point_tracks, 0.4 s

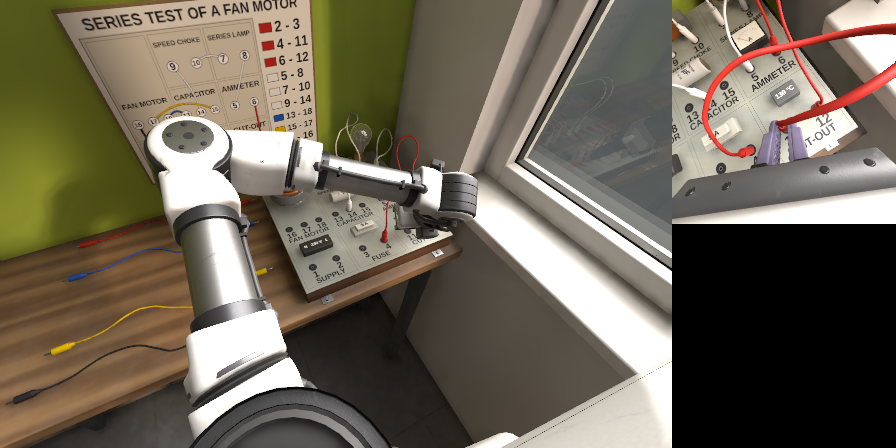R 166 -1 676, -5 17 98, 100 -6 6, 11. Base. Camera 567, 0 -68 -74
0: (428.2, 211.3, 0.558)
1: (402.5, 222.8, 0.675)
2: (416.2, 222.0, 0.677)
base: (0.000, 0.000, 0.000)

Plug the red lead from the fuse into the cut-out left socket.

0: (426.9, 214.8, 0.565)
1: (404.2, 225.5, 0.683)
2: (413.0, 225.0, 0.684)
